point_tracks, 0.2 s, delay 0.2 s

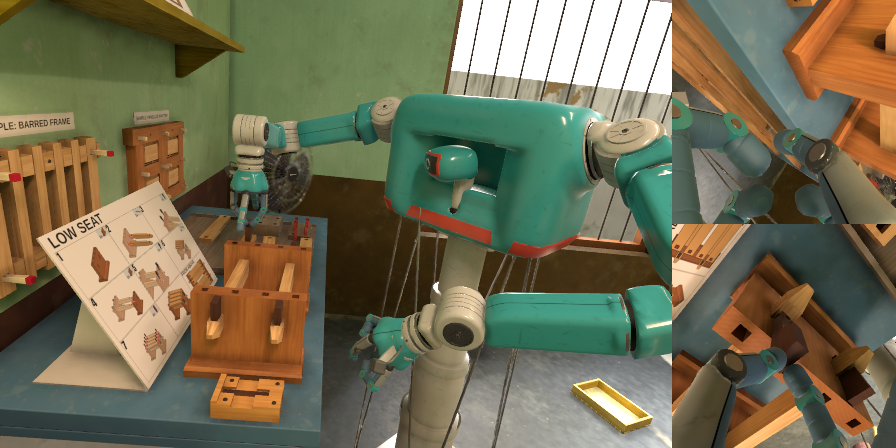R -210 -7 932, -9 95 29, 100 8 4, 3, tips 0 -7 123, 96 0 108, 0 9 123, -97 0 108. L 35 233 680, -68 46 57, -73 -47 -49, 6, tips 0 0 123, 19 0 91, 0 -19 91, -19 0 91. Base. Camera 505, 10 -95 -31
0: (248.9, 170.8, 0.898)
1: (242.8, 219.8, 0.932)
2: (252.3, 220.6, 0.933)
3: (0.000, -0.007, 0.123)
4: (0.096, 0.000, 0.108)
5: (0.000, 0.009, 0.123)
6: (-0.097, 0.000, 0.108)
10: (408.6, 335.9, 0.611)
11: (349.6, 353.7, 0.674)
12: (360.0, 358.1, 0.686)
13: (0.000, 0.000, 0.123)
14: (0.019, 0.000, 0.091)
15: (0.000, -0.019, 0.091)
16: (-0.019, 0.000, 0.091)
base: (0.000, 0.000, 0.000)

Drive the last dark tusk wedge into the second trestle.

0: (249.0, 178.1, 0.902)
1: (243.5, 226.8, 0.936)
2: (251.8, 227.4, 0.937)
3: (0.000, 0.009, 0.113)
4: (0.092, 0.000, 0.111)
5: (0.000, -0.015, 0.108)
6: (-0.094, 0.000, 0.110)
10: (408.7, 335.9, 0.611)
11: (349.7, 353.7, 0.674)
12: (360.1, 358.1, 0.686)
14: (0.019, 0.000, 0.092)
15: (0.000, -0.020, 0.091)
16: (-0.019, 0.000, 0.092)
